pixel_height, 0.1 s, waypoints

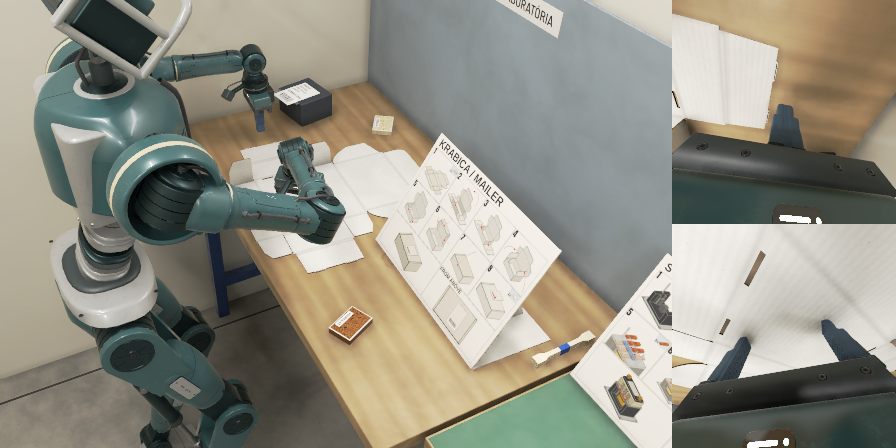R -68 1119 1383, 9 95 28, -96 0 29, 100. L -200 1086 1686, 4 100 2, -38 -1 93, 0. Base. Camera 1136, 1 65 76, 100 -1 0

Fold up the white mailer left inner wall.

R304207008500501499501 L260133025500500503500 B500500500
